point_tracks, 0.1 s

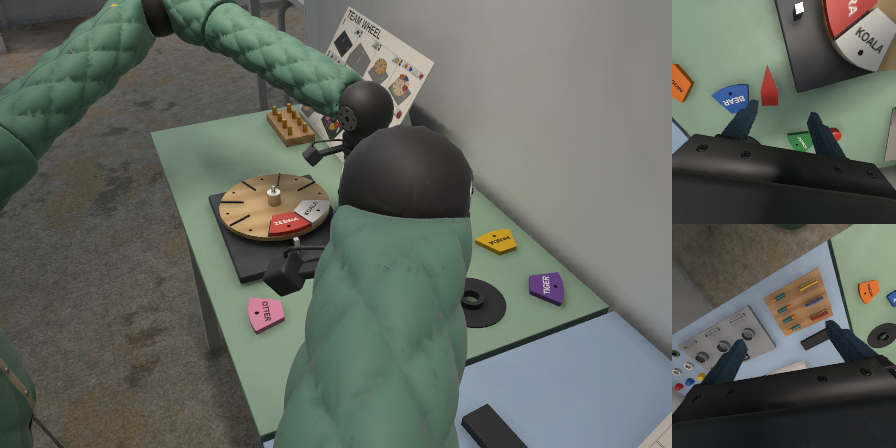R 47 146 503, 1 80 60, -15 -59 79, 110. L 46 -9 1011, 1 80 61, 14 -60 79, 69. Base. Camera 706, -1 -80 -60
0: (396.6, 289.5, 0.431)
1: (407.5, 458.4, 0.452)
2: (373.3, 334.5, 0.554)
10: (362.7, 158.5, 0.939)
11: (363.5, 203.0, 1.047)
12: (358.4, 233.4, 0.976)
base: (0.000, 0.000, 0.000)

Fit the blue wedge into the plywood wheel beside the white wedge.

0: (396.9, 289.9, 0.431)
1: (407.8, 458.8, 0.452)
2: (373.5, 334.8, 0.555)
10: (372.3, 171.1, 0.910)
11: (381.5, 217.6, 1.014)
12: (357.9, 245.8, 0.952)
